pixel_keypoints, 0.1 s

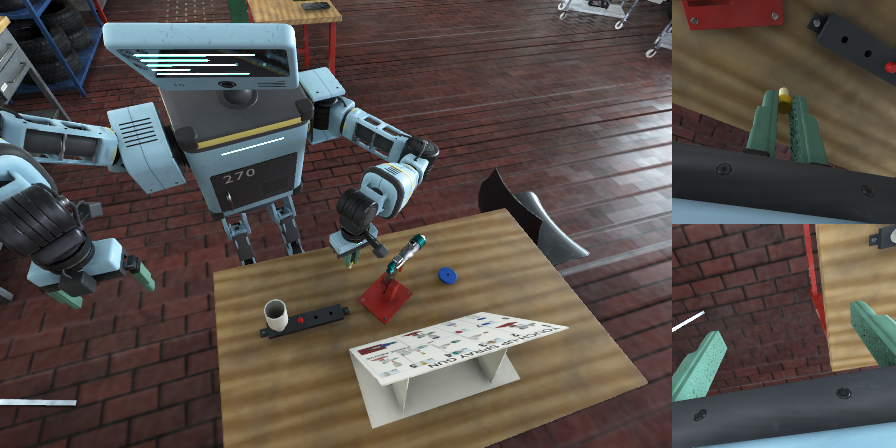R -402 123 575, -4 62 79, 96 -21 21, 110. L 40 98 861, -3 64 77, -86 37 -34, 12. Base. Camera 907, 3 -62 -78

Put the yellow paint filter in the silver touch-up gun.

R237546499237614499316587499 L531481487524528490529522488 B500500500
